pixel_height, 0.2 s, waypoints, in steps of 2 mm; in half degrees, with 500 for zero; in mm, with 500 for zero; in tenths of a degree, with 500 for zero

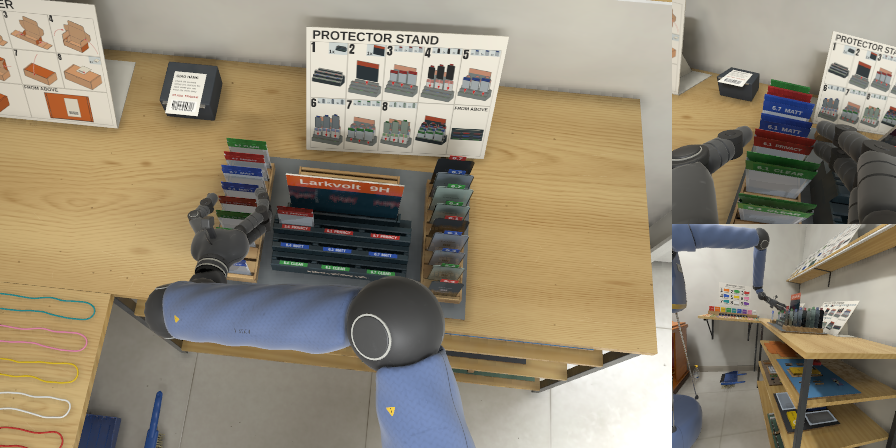R -210 1207 514, 12 42 90, 99 -14 -6, 83, tips 0 -53 177, 15 52 178, -15 52 178. Base. Camera 2200, 0 93 36, 100 0 0

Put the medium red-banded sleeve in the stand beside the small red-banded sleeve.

R235200496500500500491t500505500i500495500m500495500 B500500500
